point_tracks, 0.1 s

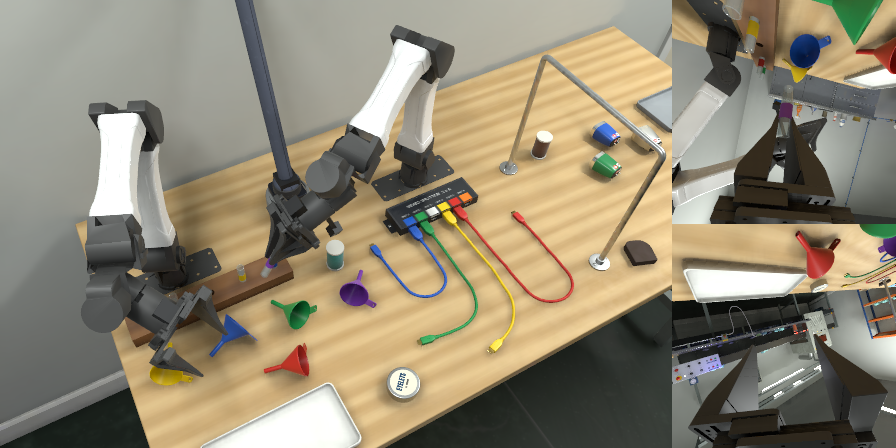R -208 209 993, 81 55 19, 42 -78 46, 75. L -116 61 1111, -79 61 9, 49 71 -51, 14. Camera 1076, 0 -61 -79
0: (144.9, 312.2, 0.970)
1: (193.0, 376.5, 0.971)
2: (223.2, 325.8, 1.014)
10: (323.3, 216.4, 1.101)
11: (275.9, 263.0, 1.102)
12: (267.8, 249.3, 1.120)

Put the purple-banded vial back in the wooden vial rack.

0: (124.4, 315.4, 0.969)
1: (161.6, 386.9, 0.968)
2: (201.4, 339.9, 1.003)
10: (294.2, 212.1, 1.090)
11: (254.3, 263.9, 1.105)
12: (245.7, 251.4, 1.121)
